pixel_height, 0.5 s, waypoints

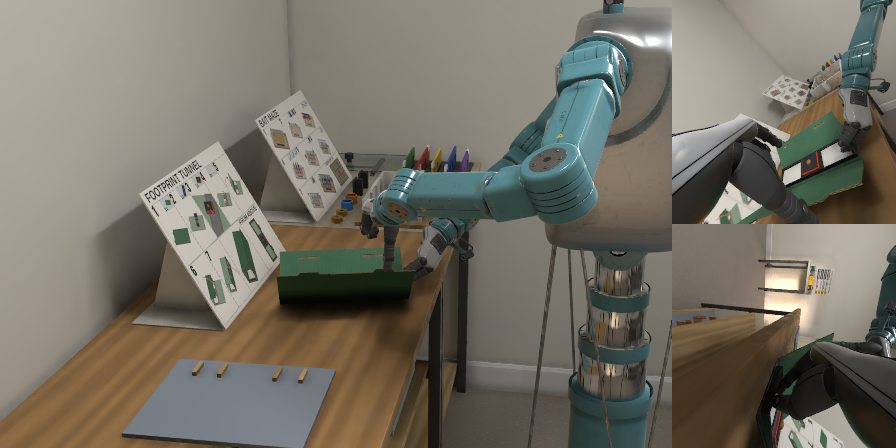R 104 716 1756, -79 61 -4, -5 -12 -99, 0, tips 13 40 124, 16 57 125, 7 44 73. L 59 585 1618, -13 94 31, 35 34 -87, 69, tips 15 10 124, 16 -103 124, 6 -44 74. Base. Camera 733, -1 32 95, 100 3 0

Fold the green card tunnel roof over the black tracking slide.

R395286008501500498501t502497501i500500500m500500500 L374260117500499500501t500500500i500500501m500500500
